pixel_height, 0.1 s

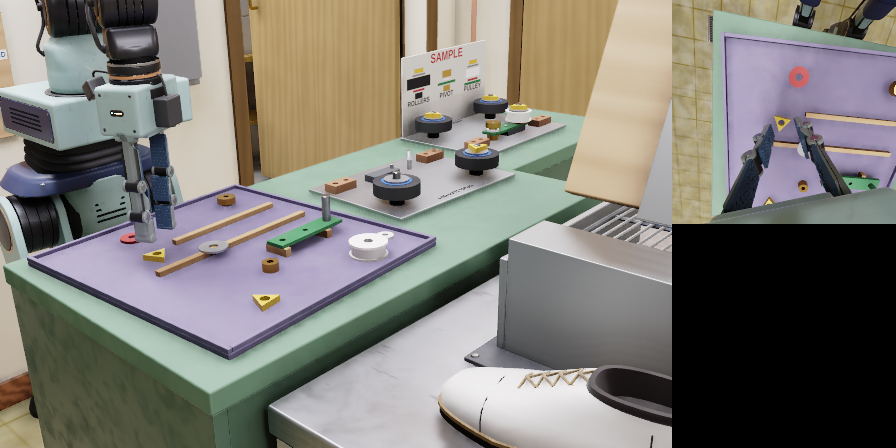R -251 354 958, 0 100 0, 34 0 94, 38. Base. Camera 417, -1 36 93, 100 4 0

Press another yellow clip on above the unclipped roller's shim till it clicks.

R155228049500500500500
